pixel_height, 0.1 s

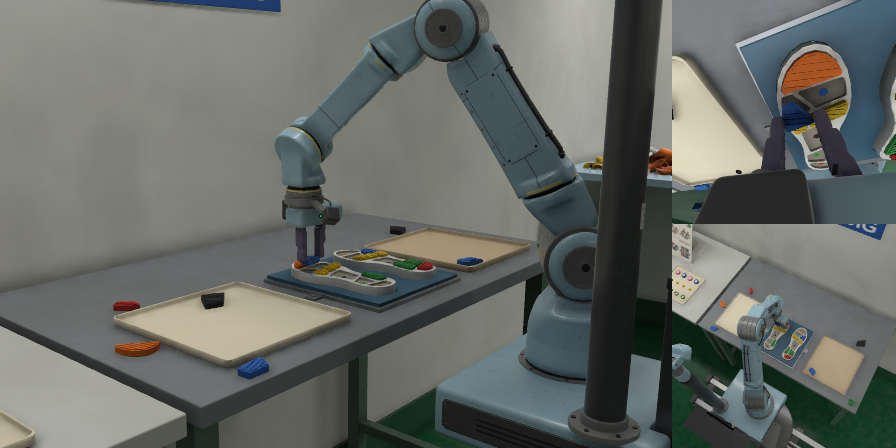R -56 318 1274, 0 100 0, 72 0 70, 30. Base. Camera 382, 0 20 98, 100 0 0

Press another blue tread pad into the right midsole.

R304258054500500500490
